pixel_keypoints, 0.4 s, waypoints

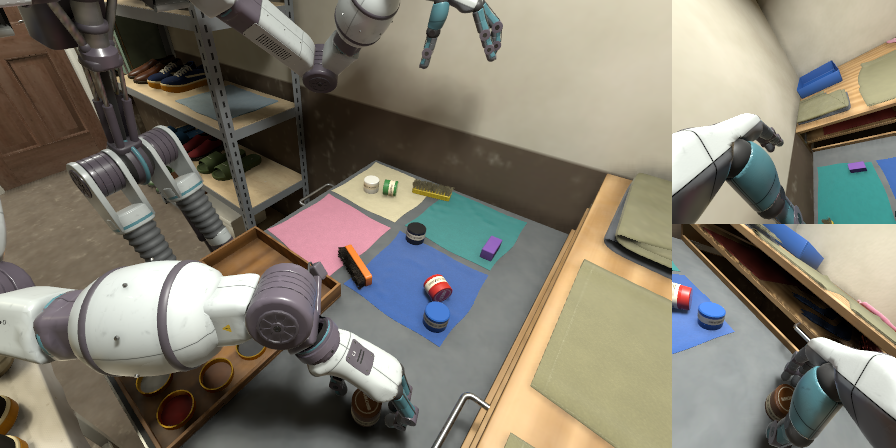R 51 287 536, 1 77 64, 93 23 -29, 69, tips 22 13 153, 30 102 154, 6 103 155. L 276 -381 740, 19 78 59, -94 -4 34, 119, tips 21 14 152, 30 -130 154, 6 -130 154. Base. Camera 606, -2 -77 -64

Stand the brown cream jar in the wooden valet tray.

R534703500509744496552771504t500506500i500492500m500492500 L621156500 B500500500
